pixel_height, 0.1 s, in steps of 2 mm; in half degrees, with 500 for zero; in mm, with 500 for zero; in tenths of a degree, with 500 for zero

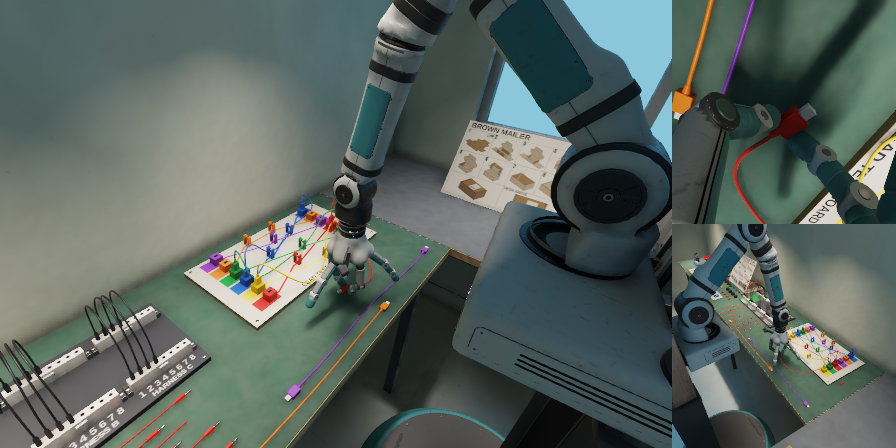R 66 556 610, 3 100 -3, -43 4 90, 83, tips 0 -18 146, 111 -36 130, 5 12 147, -69 95 129, -110 -36 131. Base. Camera 1367, 4 54 84, 100 -7 0

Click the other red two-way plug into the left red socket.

R347279412500500500495t500505498i500501500m501496498r500500500l498499498
